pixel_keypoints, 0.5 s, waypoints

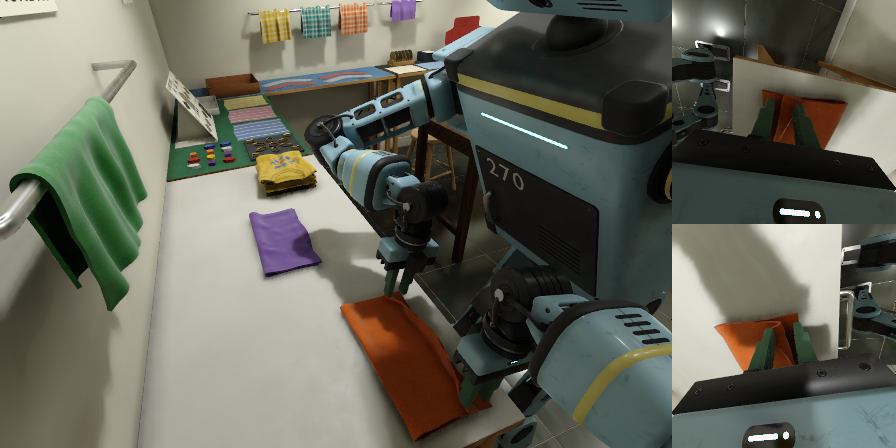R 128 138 736, -14 85 50, 93 -6 37, 26. L 218 266 539, -13 86 49, -93 7 -37, 27. Base. Camera 1349, -5 -82 -56

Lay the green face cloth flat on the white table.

R575514486556588495575581492 L672661480636746493660733489 B500500500
